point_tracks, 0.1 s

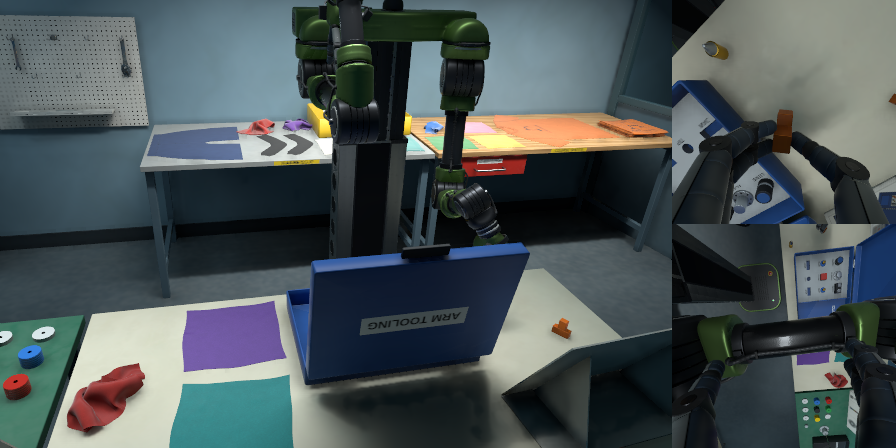R 0 -406 1265, -3 90 44, 21 44 -87, 126, tips 0 -75 146, 12 74 147, -12 74 147. L 409 157 1394, -4 89 46, 87 26 -42, 13, tips 0 14 145, 12 -16 146, -12 -16 146. Base. Camera 864, 3 -90 -44
0: (336.7, 10.4, 1.212)
1: (329.2, 57.6, 1.329)
2: (341.6, 66.8, 1.202)
3: (0.000, -0.075, 0.146)
4: (0.012, 0.074, 0.147)
5: (-0.012, 0.074, 0.147)
10: (490.2, 242.1, 1.338)
11: (488.1, 281.4, 1.387)
12: (476.4, 277.8, 1.400)
13: (0.000, 0.014, 0.145)
14: (0.012, -0.016, 0.146)
15: (-0.012, -0.016, 0.146)
base: (0.000, 0.000, 0.000)

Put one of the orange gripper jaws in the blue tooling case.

0: (336.8, 10.4, 1.212)
1: (329.3, 57.6, 1.329)
2: (341.7, 66.8, 1.202)
10: (477.3, 240.5, 1.343)
11: (472.8, 279.4, 1.393)
12: (466.2, 276.5, 1.404)
13: (0.000, 0.003, 0.141)
14: (0.012, -0.006, 0.143)
15: (-0.012, -0.006, 0.143)
